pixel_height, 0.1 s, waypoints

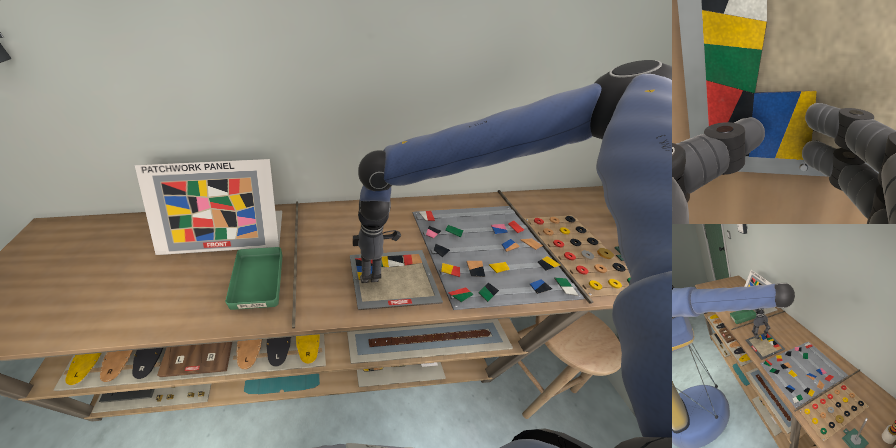R 95 697 498, 1 100 0, 9 0 -100, 29, tips 0 -26 176, 15 25 178, -15 25 178. Base. Head -5 45. Camera 723, 0 71 71, 100 0 0

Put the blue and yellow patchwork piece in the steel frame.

R366268026500501500504t500498500i500502500m500501500 B500500500 E503498
